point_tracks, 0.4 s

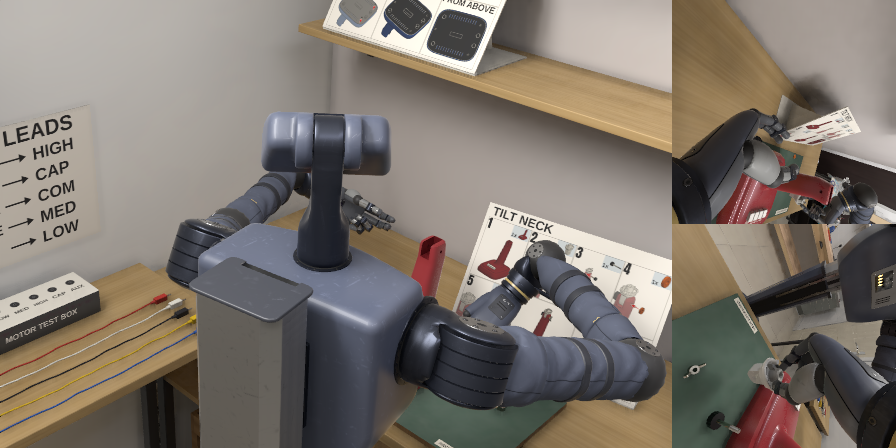R 249 238 1639, -42 64 64, -57 37 -73, 8, tips 15 31 125, 16 62 125, 7 45 63, -10 43 56, -22 42 51. L 102 -16 1916, 72 35 -59, -45 -41 -79, 42, tips 15 -18 124, 23 -75 125, 6 -75 125, -10 -40 66, -22 -39 60. Base. Camera 1110, 5 -88 -47
0: (503.1, 314.0, 1.561)
1: (471.6, 347.2, 1.649)
2: (464.8, 354.3, 1.628)
3: (0.015, 0.031, 0.125)
4: (0.016, 0.062, 0.125)
5: (0.007, 0.045, 0.063)
6: (-0.010, 0.043, 0.056)
7: (-0.022, 0.042, 0.051)
10: (341.5, 197.3, 1.988)
11: (375.6, 209.7, 1.892)
12: (387.2, 221.6, 1.941)
13: (0.015, -0.018, 0.124)
14: (0.023, -0.075, 0.125)
15: (0.006, -0.075, 0.125)
16: (-0.010, -0.040, 0.066)
17: (-0.022, -0.039, 0.060)
base: (0.000, 0.000, 0.000)

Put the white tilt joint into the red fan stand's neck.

0: (492.8, 281.5, 1.553)
1: (467.2, 314.5, 1.648)
2: (459.6, 317.9, 1.636)
3: (0.016, 0.039, 0.123)
4: (0.017, 0.055, 0.123)
7: (-0.021, 0.041, 0.051)
10: (341.4, 197.3, 1.987)
11: (375.5, 209.7, 1.891)
12: (387.1, 221.5, 1.940)
15: (0.006, -0.076, 0.125)
16: (-0.011, -0.040, 0.066)
17: (-0.021, -0.039, 0.060)
